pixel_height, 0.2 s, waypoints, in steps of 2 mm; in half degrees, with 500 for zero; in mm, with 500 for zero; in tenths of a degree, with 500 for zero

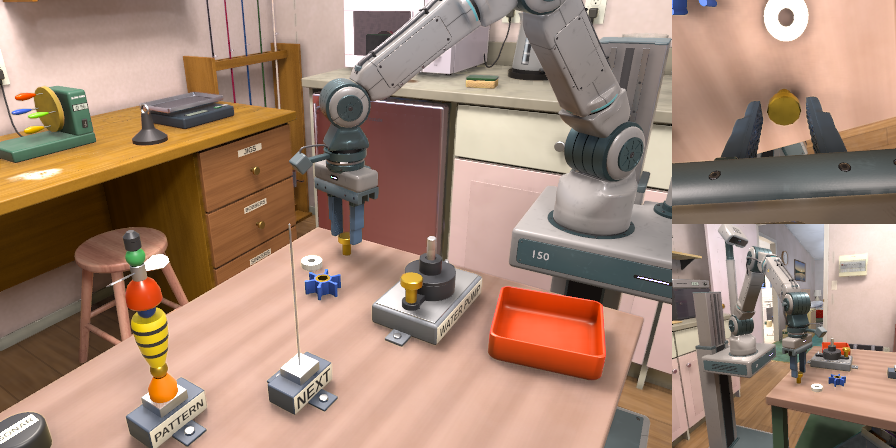R 6 395 837, -1 100 -1, -65 0 76, 39. Base. Camera 1395, -1 41 91, 100 3 0

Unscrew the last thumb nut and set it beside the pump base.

R347223510500517500500 B500500500
